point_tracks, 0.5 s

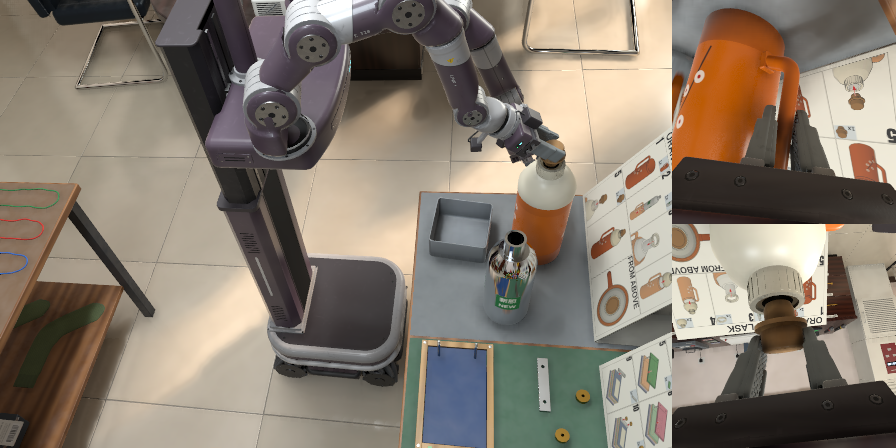R 447 -159 1299, 86 30 42, -3 -78 62, 40. L 509 -103 1531, 42 91 2, 89 -42 17, 19. Base. Camera 1344, -13 -60 -79
0: (508.8, 124.4, 1.249)
1: (555.6, 156.0, 1.281)
2: (548.5, 135.4, 1.318)
10: (524.2, 135.7, 1.528)
11: (551.7, 177.3, 1.534)
12: (538.2, 184.0, 1.527)
base: (0.000, 0.000, 0.000)

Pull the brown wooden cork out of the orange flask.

0: (475.0, 142.9, 1.242)
1: (521.9, 174.9, 1.274)
2: (518.6, 157.5, 1.303)
10: (524.3, 136.1, 1.528)
11: (549.5, 178.8, 1.534)
12: (540.2, 183.4, 1.529)
